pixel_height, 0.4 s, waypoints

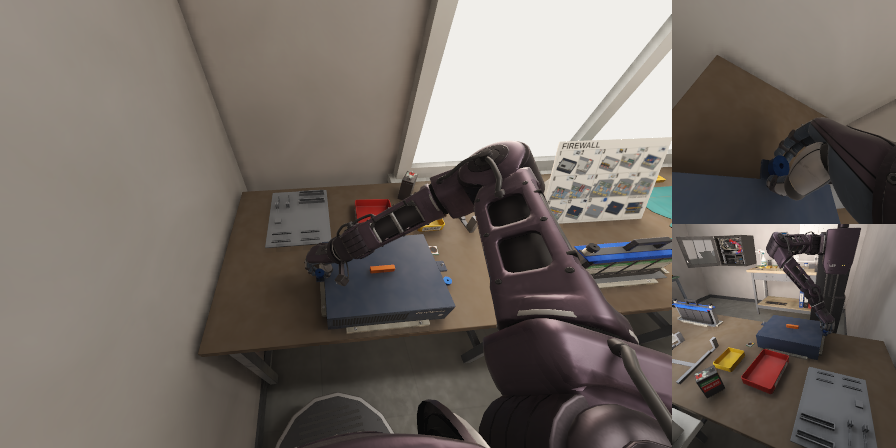R -46 564 327, 0 100 0, -92 0 39, 22, tips 12 21 105, 20 55 106, 5 56 106, -8 34 55, -18 33 50. Base. Head -12 48. Camera 668, 0 74 67, 100 0 0

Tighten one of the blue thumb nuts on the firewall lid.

R319272103500569499482t501513497i499496498m500494498r500500498l501500498 B500500500
